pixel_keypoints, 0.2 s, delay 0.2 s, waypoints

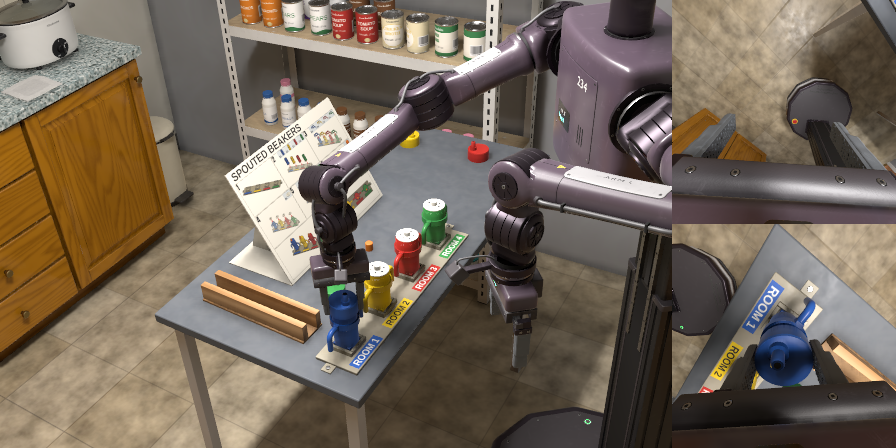R 15 164 1611, 8 81 58, -99 15 -8, 58. L 271 171 1253, 8 81 58, -12 -57 81, 110. Base. Camera 1183, -8 -81 -58

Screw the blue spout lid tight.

R502550500519631485493609515 L673572500658620500682704500 B500500500
